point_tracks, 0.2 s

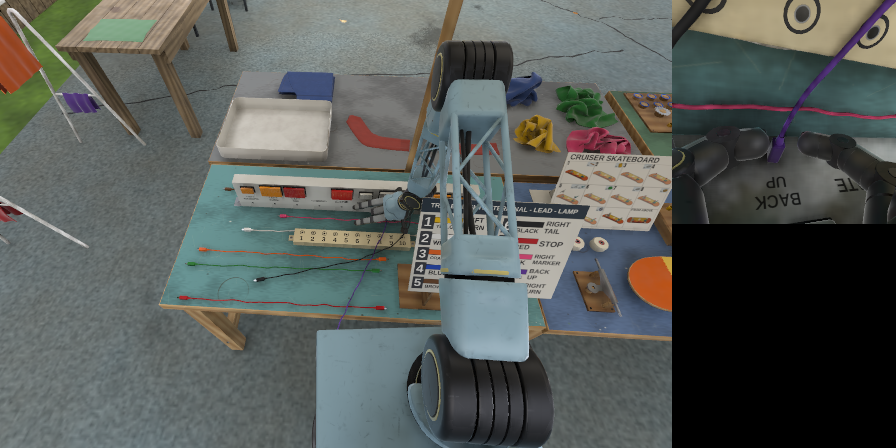R 196 -34 1258, -23 22 95, -97 2 -24, 24, tips 0 -25 158, 30 122 160, 0 22 160, -30 124 157. Base. Head -2 57. Camera 1908, 0 -55 -84
0: (397.3, 206.1, 1.144)
1: (389.7, 214.3, 1.263)
2: (379.4, 214.4, 1.252)
3: (0.000, -0.025, 0.158)
4: (0.030, 0.122, 0.160)
5: (0.000, 0.022, 0.160)
6: (-0.030, 0.124, 0.157)
base: (0.000, 0.000, 0.000)
head: (-0.027, 0.988)

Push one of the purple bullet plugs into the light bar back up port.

0: (396.5, 207.4, 1.142)
1: (390.0, 215.5, 1.261)
2: (379.7, 215.5, 1.252)
4: (0.030, 0.125, 0.156)
head: (-0.029, 0.987)
